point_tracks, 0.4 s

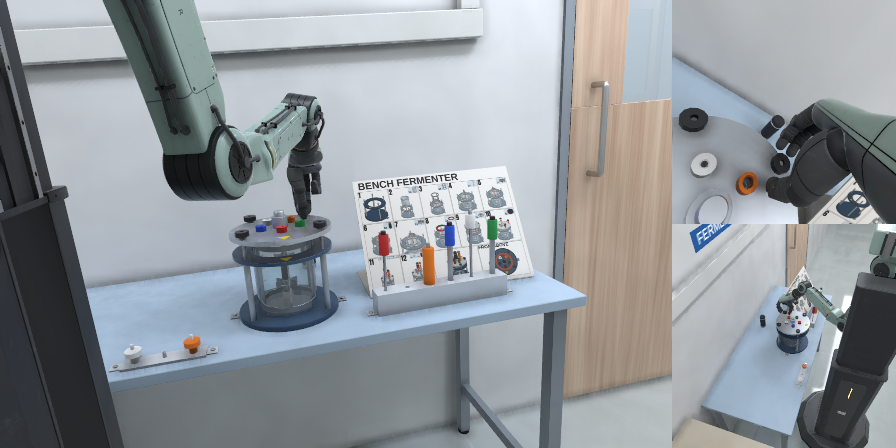R -81 -37 1070, 9 96 25, -7 -24 97, 42, tips 20 25 148, 31 87 150, 8 87 150, -13 49 80. Base. Camera 439, -8 -97 -24
0: (296.9, 159.3, 1.040)
1: (302.2, 210.8, 1.040)
2: (302.4, 205.5, 1.100)
3: (0.020, 0.025, 0.148)
4: (0.031, 0.087, 0.150)
5: (0.008, 0.087, 0.150)
6: (-0.013, 0.049, 0.080)
base: (0.000, 0.000, 0.000)

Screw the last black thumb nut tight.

0: (297.5, 159.2, 1.042)
1: (308.7, 209.8, 1.045)
2: (296.5, 206.4, 1.097)
3: (0.019, 0.025, 0.148)
5: (0.008, 0.088, 0.150)
